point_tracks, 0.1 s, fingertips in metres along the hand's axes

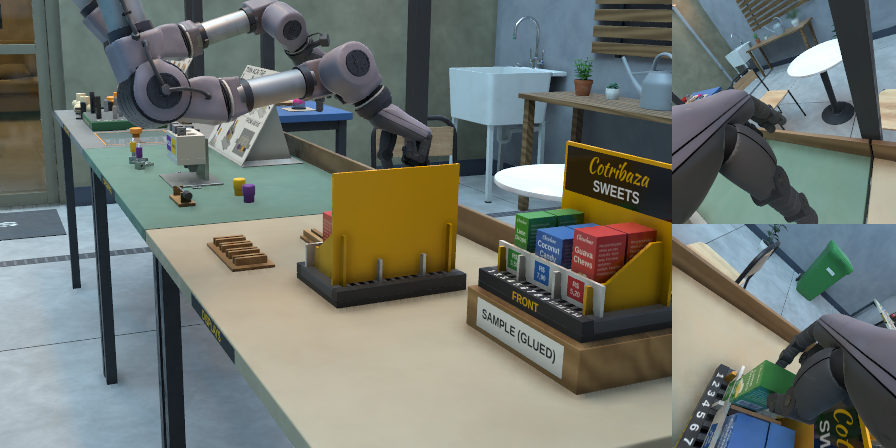R 121 -72 1458, 2 99 17, 97 -6 23, 15, tips 15 26 124, 22 67 126, 5 45 63, -12 42 56, -28 40 51. L -13 -282 1932, 21 92 33, -40 39 -83, 96, tips 15 12 123, 26 -105 124, 5 -106 125, -16 -106 122, -40 -102 103. Base. Camera 460, 1 -97 -25
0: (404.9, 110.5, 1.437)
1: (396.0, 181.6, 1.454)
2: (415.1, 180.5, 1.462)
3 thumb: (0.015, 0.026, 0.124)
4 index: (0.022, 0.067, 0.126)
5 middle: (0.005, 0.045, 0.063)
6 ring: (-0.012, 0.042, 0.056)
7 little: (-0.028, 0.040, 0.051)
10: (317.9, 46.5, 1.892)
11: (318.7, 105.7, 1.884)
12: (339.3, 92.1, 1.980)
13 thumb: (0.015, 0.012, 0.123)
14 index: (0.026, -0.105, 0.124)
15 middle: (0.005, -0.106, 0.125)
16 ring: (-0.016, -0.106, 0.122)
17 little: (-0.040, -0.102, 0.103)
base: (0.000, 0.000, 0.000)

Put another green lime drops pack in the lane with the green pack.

0: (406.0, 110.8, 1.435)
1: (401.6, 181.8, 1.453)
2: (412.9, 181.0, 1.458)
3 thumb: (0.017, 0.038, 0.122)
4 index: (0.021, 0.055, 0.123)
7 little: (-0.027, 0.040, 0.051)
10: (317.9, 46.5, 1.893)
11: (318.7, 105.6, 1.884)
12: (339.4, 92.1, 1.980)
